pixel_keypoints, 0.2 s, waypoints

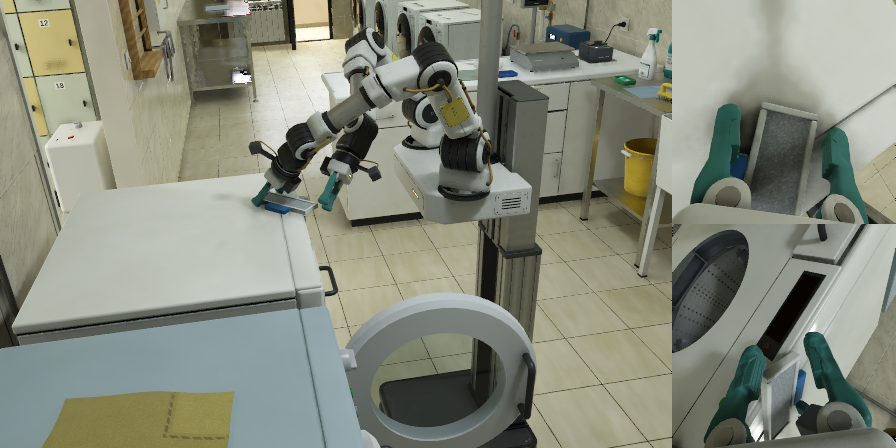R -22 -51 1448, -42 89 -18, -16 -27 -95, 34. L -161 -71 1517, -46 57 68, 57 -40 72, 70. Camera 1798, -5 -89 -45

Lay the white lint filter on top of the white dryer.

R511397500 L454407500440447493424461507
